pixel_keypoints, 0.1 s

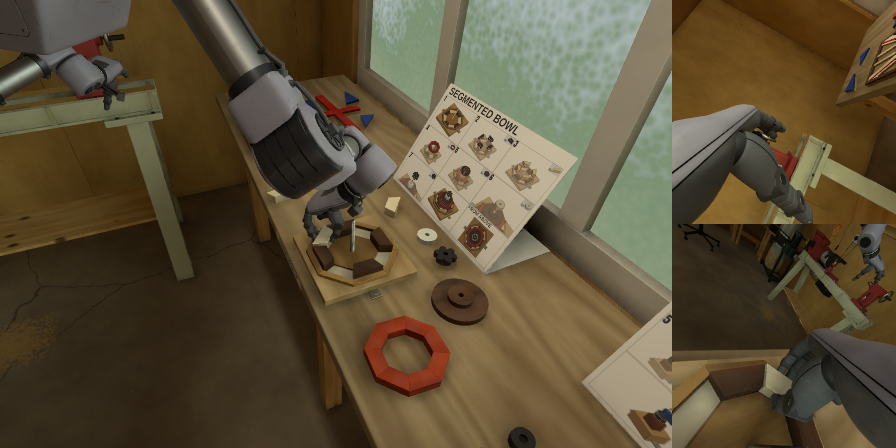R -28 27 955, 1 77 64, -94 -22 27, 25, tips 14 26 124, 22 66 125, 5 66 126, -12 43 55, -28 40 51. L -634 -386 1182, -36 26 90, -19 92 -35, 96, tips 15 12 123, 26 -105 124, 5 -106 125, -16 -106 122, -40 -102 103. Base. Camera 1461, -1 -77 -64

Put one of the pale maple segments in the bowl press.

R485455504492520506480516502t501516496i499492498m500492497r500500500l500500500 L274260500 B500500500
